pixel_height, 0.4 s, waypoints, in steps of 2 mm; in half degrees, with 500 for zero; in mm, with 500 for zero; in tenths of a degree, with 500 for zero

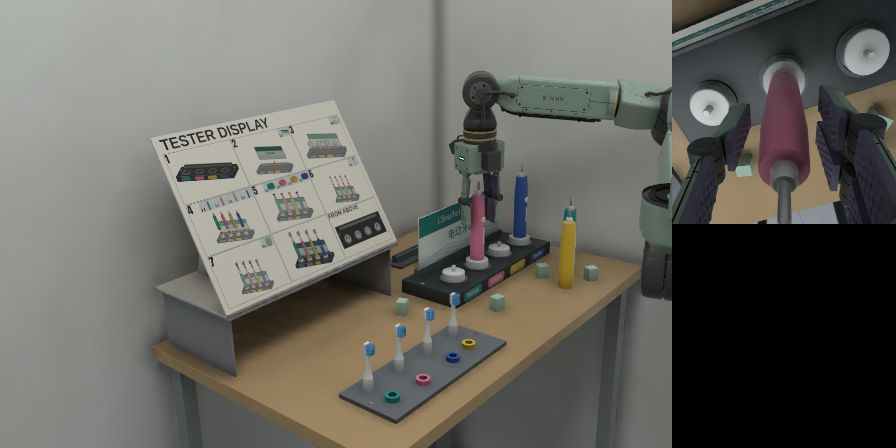R 265 449 1380, 0 100 0, 89 0 46, 46. Base. Camera 1442, -1 31 95, 100 4 0

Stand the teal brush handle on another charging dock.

R482173537500501500500 B500500500
